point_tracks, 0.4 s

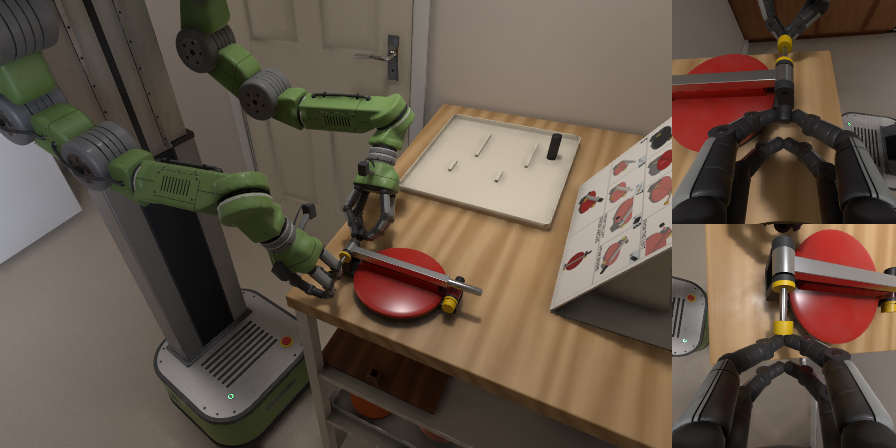R -19 112 827, 47 59 66, 81 1 -58, 0, tips 18 -6 146, 18 7 146, -18 7 146, -18 -6 146. L 62 20 938, -22 98 -1, -86 -19 48, 14, tips 19 15 147, 18 -15 146, -18 -6 146, -18 6 146. Base. Camera 671, -7 -76 -64
0: (290.5, 247.9, 0.747)
1: (320.7, 282.9, 0.833)
2: (329.3, 283.9, 0.821)
3: (0.018, -0.006, 0.146)
4: (0.018, 0.007, 0.146)
5: (-0.018, 0.007, 0.146)
6: (-0.018, -0.006, 0.146)
10: (377.1, 176.6, 0.939)
11: (357.6, 230.7, 0.947)
12: (371.9, 233.9, 0.930)
13: (0.019, 0.015, 0.147)
14: (0.018, -0.015, 0.146)
15: (-0.018, -0.006, 0.146)
16: (-0.018, 0.006, 0.146)
base: (0.000, 0.000, 0.000)

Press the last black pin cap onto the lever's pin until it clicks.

0: (297.0, 239.5, 0.760)
1: (326.1, 274.9, 0.845)
2: (334.7, 275.7, 0.834)
3: (0.018, 0.027, 0.121)
4: (0.018, -0.037, 0.108)
5: (-0.018, -0.037, 0.107)
6: (-0.018, 0.039, 0.107)
10: (376.2, 177.3, 0.936)
11: (359.6, 232.3, 0.940)
12: (368.1, 234.2, 0.930)
13: (0.019, 0.011, 0.145)
14: (0.018, -0.008, 0.144)
15: (-0.018, 0.000, 0.144)
16: (-0.018, 0.000, 0.144)
